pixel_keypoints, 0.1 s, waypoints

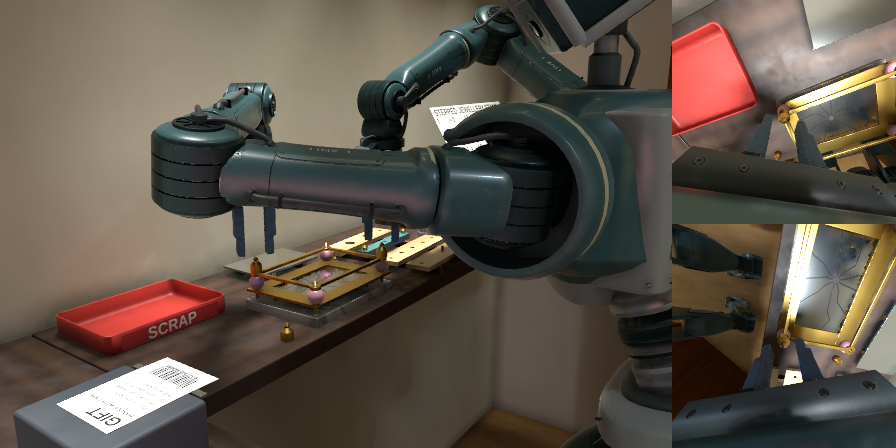R 74 14 997, 1 97 23, -98 -4 21, 32. L -121 33 927, 1 97 24, 95 -8 30, 32. Base. Camera 1191, -2 -97 -23

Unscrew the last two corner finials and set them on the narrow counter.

R545421504560532504529529504 L417436506437550506403556506 B500500500
